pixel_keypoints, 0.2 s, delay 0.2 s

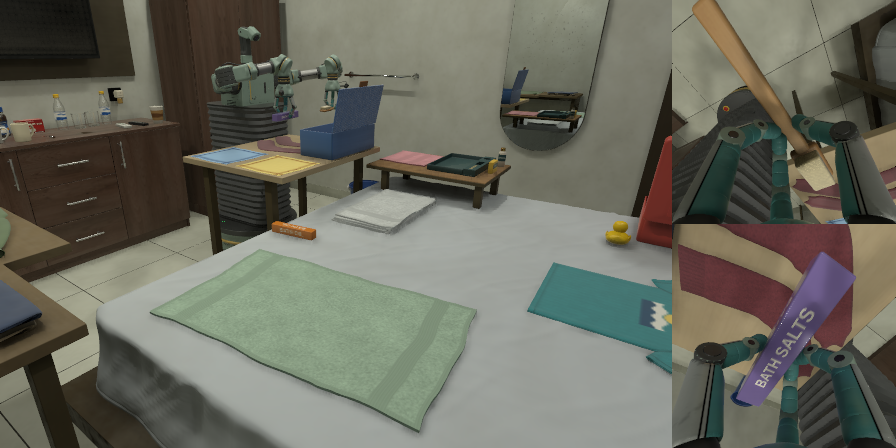R -252 -543 2114, 0 93 37, -84 -20 51, 21, tips 0 -29 146, 6 12 140, -5 12 139. L -19 -679 2458, 0 93 37, 84 20 -51, 11, tips 0 18 146, 5 -10 142, -6 -10 142. Base. Camera 597, 0 -93 -37

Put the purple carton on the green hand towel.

R448299500451337501447336498t500534482i482480482m518480483 L496292500499325498493324502t500471483i478519479m521519480 B501394498
